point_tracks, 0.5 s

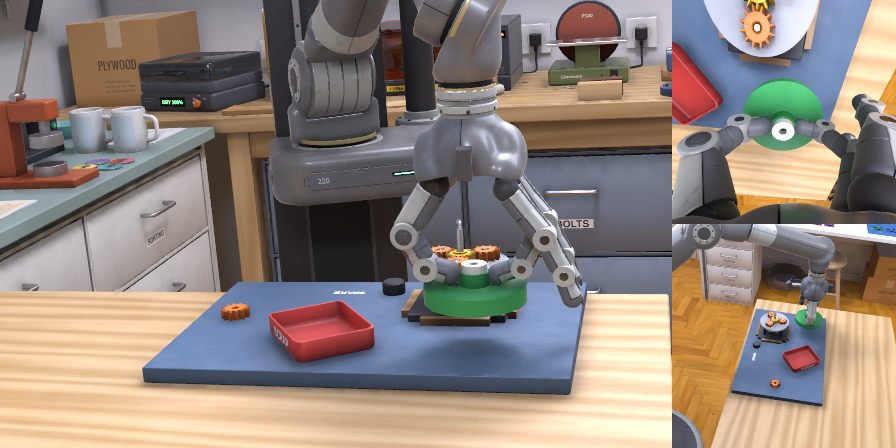R 144 59 1155, 8 96 26, 98 -2 -21, 26, tips 0 -27 157, 30 96 176, 0 22 160, -30 97 175. Camera 445, -8 -97 -25
0: (469.2, 166.1, 1.124)
1: (452.4, 280.1, 1.160)
2: (497.5, 279.5, 1.150)
3: (0.000, -0.027, 0.157)
4: (0.030, 0.096, 0.176)
5: (0.000, 0.022, 0.160)
6: (-0.030, 0.097, 0.175)

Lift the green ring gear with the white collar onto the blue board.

0: (472.1, 217.0, 1.131)
1: (463.4, 328.3, 1.166)
2: (493.2, 329.4, 1.156)
3: (0.000, -0.022, 0.155)
4: (0.030, 0.094, 0.176)
5: (0.000, 0.013, 0.156)
6: (-0.030, 0.094, 0.176)
